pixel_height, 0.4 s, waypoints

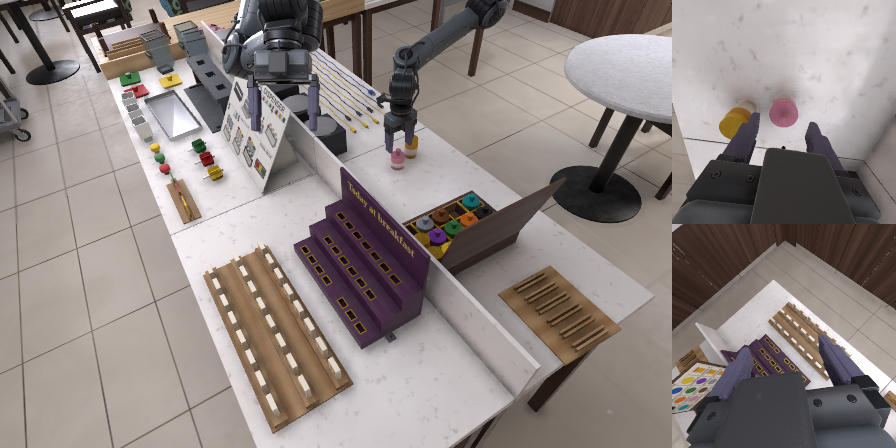R -120 415 633, -5 76 -64, -100 0 8, 94. L 156 829 1112, 0 100 0, -88 0 -48, 66. Base. Camera 922, -5 73 68, 100 6 0

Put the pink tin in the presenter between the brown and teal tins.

R283123508 L398149069500500500460
